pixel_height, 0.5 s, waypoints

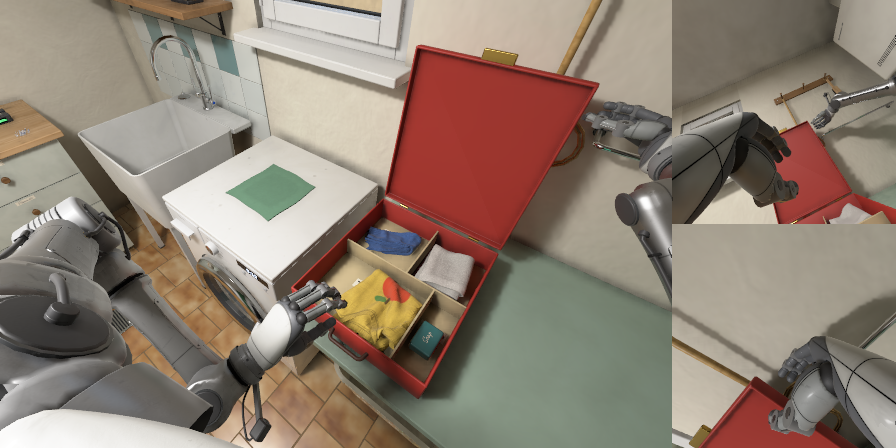R 504 278 558, -54 4 84, 84 10 53, 50, tips 13 19 134, 25 84 135, 6 86 135, -11 86 131. L -6 506 268, 75 39 53, -25 91 -32, 36, tips 14 -25 135, 25 -77 135, 7 -77 135, -11 -77 131. Base. Head 26 46. Camera 762, 0 72 69, 100 0 0

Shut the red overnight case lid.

R573103483500501501502t500499500i500501500m500499500r500500500 L332312256500500500501t500500500i500500499 B500500500
